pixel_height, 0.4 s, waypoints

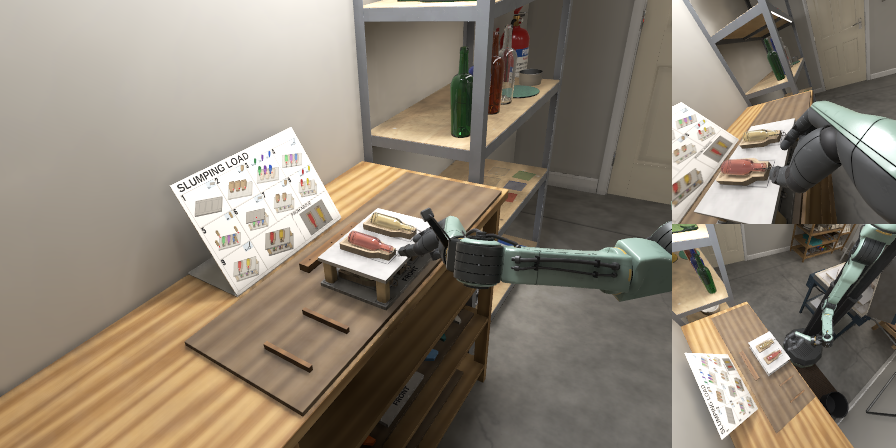R 109 555 843, -63 54 56, 66 -1 75, 19, tips 19 29 149, 20 83 150, 8 52 89, -13 49 79. Base. Camera 697, -5 50 86, 100 10 0

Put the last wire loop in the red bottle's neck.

R430230186500500500526t500481500i499518500m500500500r500500500 B500500500
